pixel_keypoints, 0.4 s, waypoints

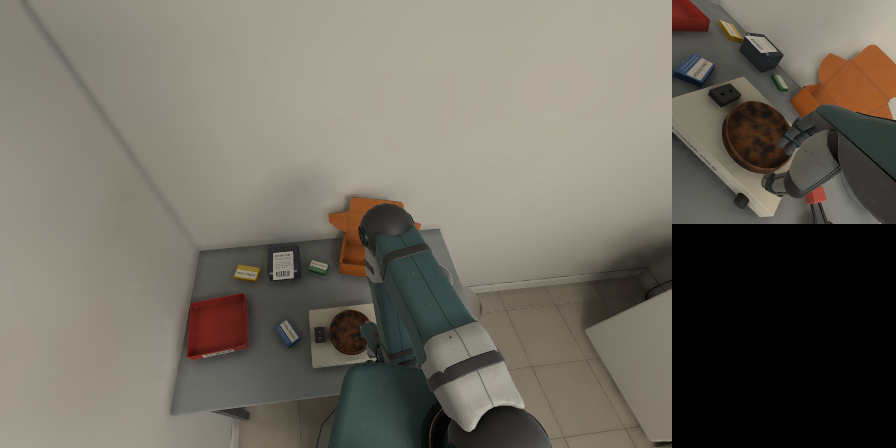R 96 368 928, -6 59 80, -24 -79 57, 40, tips 15 19 124, 21 75 125, 5 74 125. Base. Camera 1878, 0 -59 -80

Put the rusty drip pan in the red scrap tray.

R528663489528693494521669488t500500500i500500500m500500500 B500500500
